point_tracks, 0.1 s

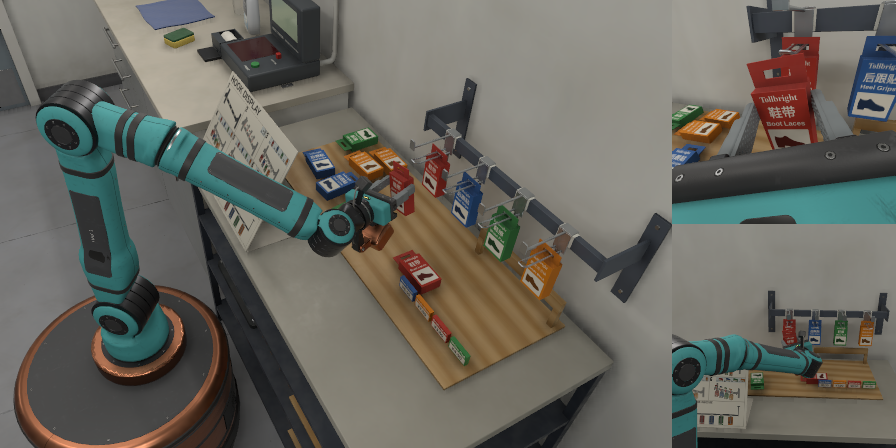R 143 -88 1294, 68 -48 55, 72 34 -61, 59. Base. Camera 1031, 3 -73 -69
0: (362.7, 209.1, 1.229)
1: (383.8, 179.7, 1.318)
2: (410.7, 189.8, 1.270)
base: (0.000, 0.000, 0.000)

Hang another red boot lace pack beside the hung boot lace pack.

0: (361.0, 204.7, 1.236)
1: (384.9, 173.5, 1.315)
2: (408.2, 187.3, 1.280)
